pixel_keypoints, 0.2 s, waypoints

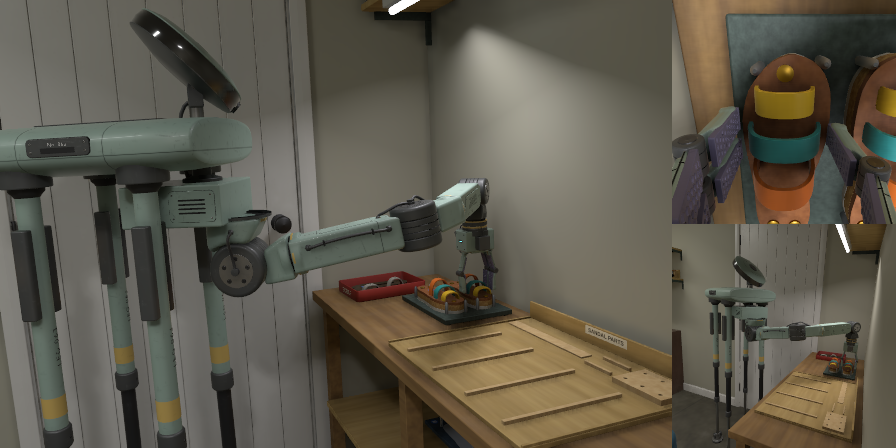R 367 158 1481, 6 99 15, -95 11 -30, 67. Base. Camera 1259, -6 -99 -15

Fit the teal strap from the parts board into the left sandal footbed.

R636502498 B500500500
